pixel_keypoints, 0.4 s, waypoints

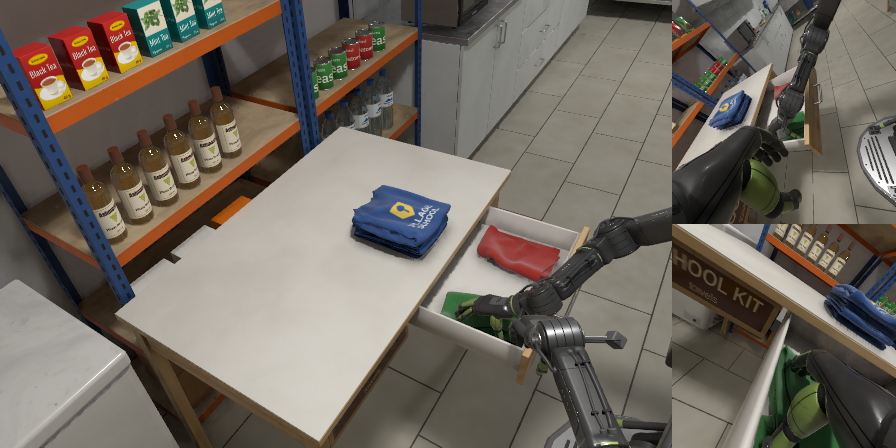R 378 285 1398, -13 75 64, -79 -47 39, 96, tips 16 -26 116, 21 106 124, 4 108 125, -13 107 122, -28 102 104. L 409 269 1067, 9 76 64, -8 65 -76, 49, tips 15 -15 124, 21 -79 125, 4 -79 125, -13 -79 122, -27 -81 109. Base. Camera 1872, -10 -76 -64

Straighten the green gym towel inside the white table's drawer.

R655614500661676499621643499t499510505i500500500m500499500r500500500l499503498 L708639500702715502695677498t500499501i500500500m500500500r500500500l500501500 B500500500
